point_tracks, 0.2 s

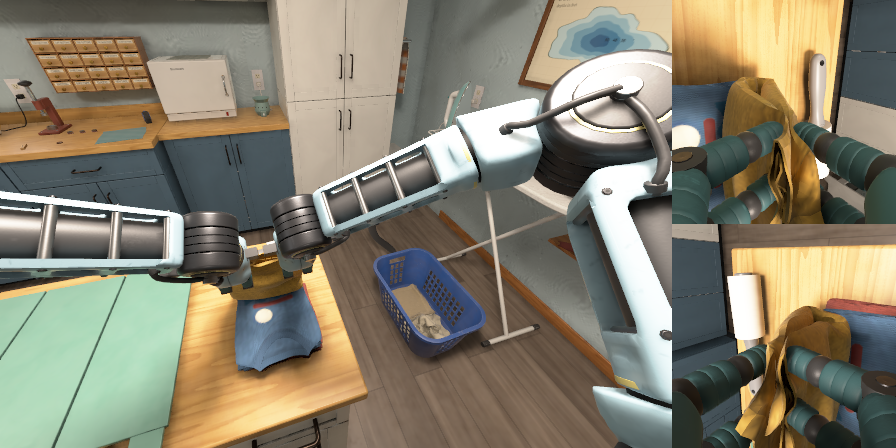R -90 63 549, -21 27 94, 26 94 -22, 2, tips 19 -12 130, 19 7 128, -19 7 129, -19 -11 131. L -196 85 522, -21 27 94, -26 -94 22, 2, tips 18 12 130, 19 -7 129, -19 -9 129, -19 11 130. Base. Camera 1388, 0 -80 -60
0: (295.0, 241.9, 0.437)
1: (290.1, 248.6, 0.552)
2: (292.5, 259.1, 0.547)
3: (0.019, -0.012, 0.130)
4: (0.019, 0.007, 0.128)
5: (-0.019, 0.007, 0.129)
6: (-0.019, -0.011, 0.131)
10: (224.1, 257.3, 0.409)
11: (234.1, 261.1, 0.524)
12: (236.1, 272.2, 0.520)
13: (0.018, 0.012, 0.130)
14: (0.019, -0.007, 0.129)
15: (-0.019, -0.009, 0.129)
16: (-0.019, 0.011, 0.130)
base: (0.000, 0.000, 0.000)

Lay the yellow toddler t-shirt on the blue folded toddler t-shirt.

0: (298.1, 255.1, 0.427)
1: (291.9, 256.5, 0.542)
2: (294.0, 266.2, 0.539)
3: (0.018, -0.002, 0.126)
4: (0.019, -0.006, 0.123)
5: (-0.019, -0.007, 0.122)
6: (-0.019, 0.008, 0.122)
10: (225.4, 272.3, 0.399)
11: (234.8, 270.0, 0.514)
12: (236.8, 280.3, 0.511)
13: (0.018, 0.001, 0.125)
14: (0.019, 0.007, 0.122)
15: (-0.019, 0.007, 0.122)
16: (-0.019, -0.007, 0.121)
